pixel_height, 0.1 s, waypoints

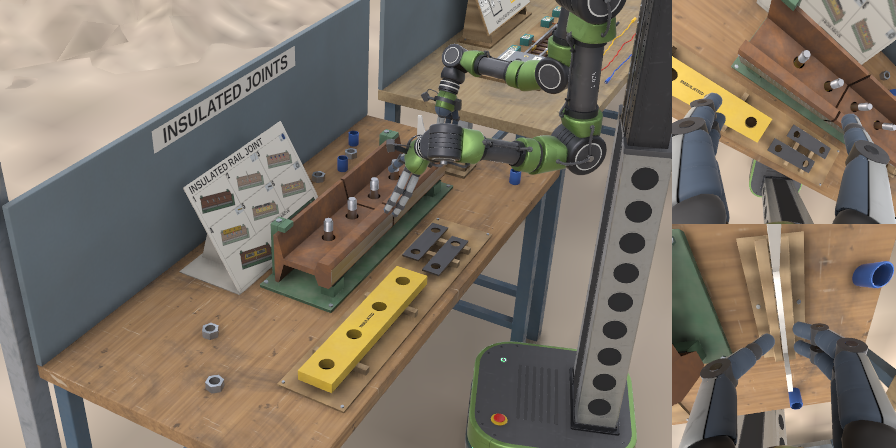R 332 1318 2562, 5 100 7, 52 -9 85, 20, tips 0 -19 145, 12 18 147, -12 18 147. L 135 1134 1938, -47 86 20, 5 -20 98, 126, tips 0 75 145, 12 -74 147, -12 -74 147. Base. Camera 1415, 0 54 84, 100 0 0

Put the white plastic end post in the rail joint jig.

R444139083500500500498t500501500i500499500m500500500 L392187280499500501500 B500500500
